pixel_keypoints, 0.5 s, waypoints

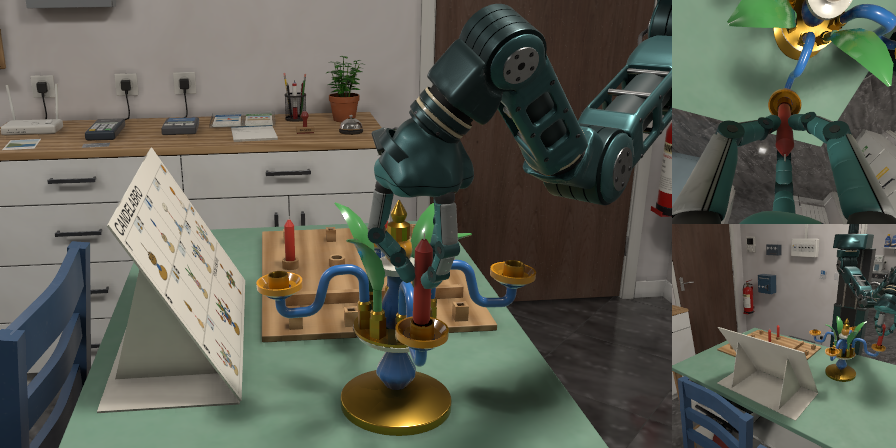R 91 48 816, 2 94 35, 100 1 -9, 12, tips 0 -13 152, 13 7 152, -13 8 152. Base. Camera 571, -1 -95 -32

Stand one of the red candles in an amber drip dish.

R587429502567587506601589505t499523486i471485477m530482476 B500500500
